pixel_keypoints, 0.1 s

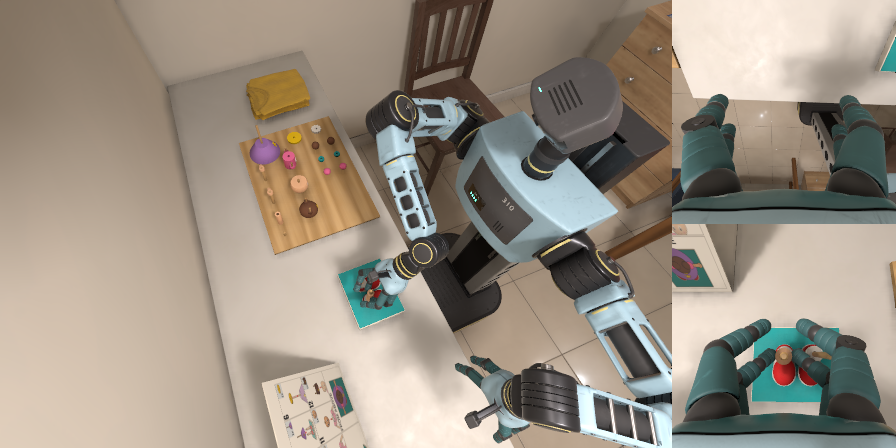R 78 181 837, -56 57 60, -37 -82 43, 25, tips 19 -21 131, 19 20 131, -19 15 129, -19 -16 129. L 297 342 644, 2 46 89, -39 -82 43, 112, tips 19 66 131, 19 -66 131, -19 -66 131, -19 66 131. Base. Camera 945, -2 -46 -89

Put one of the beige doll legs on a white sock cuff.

R560570500534617498526590502t500500500i500501500m500501500r500498500 L677758500630707500669810500 B500500500
